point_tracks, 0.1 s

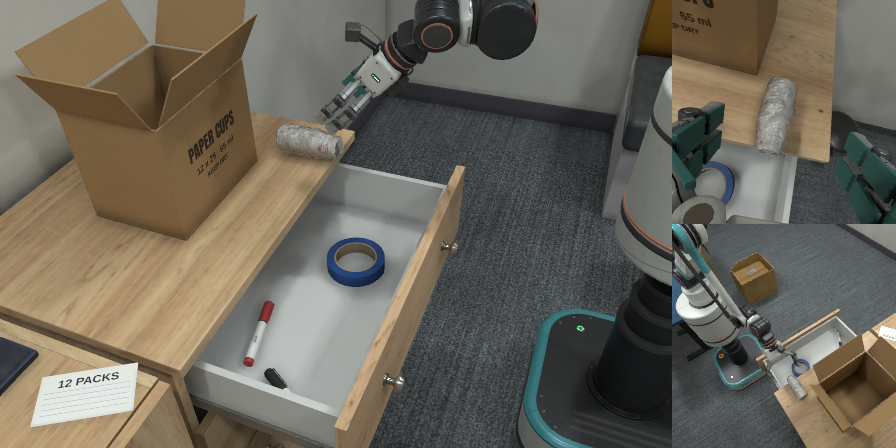R 4 -216 1121, -61 40 69, 38 -62 69, 120. Camera 1538, -4 -76 -65
0: (380.0, 68.2, 1.039)
1: (322.0, 124.6, 1.072)
2: (350.6, 87.9, 1.169)

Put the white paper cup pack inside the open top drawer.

0: (377.8, 70.1, 1.041)
1: (319.9, 126.4, 1.075)
2: (348.6, 89.5, 1.171)
